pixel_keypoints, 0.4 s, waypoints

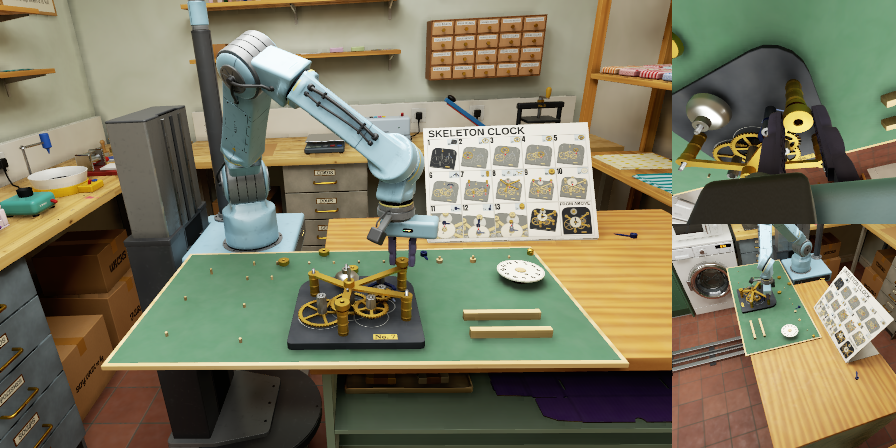R 117 67 855, 5 93 38, 96 6 -27, 24. Base. Camera 482, -5 -92 -38

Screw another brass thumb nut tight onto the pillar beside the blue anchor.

R562461511556542522566553500 B500500500
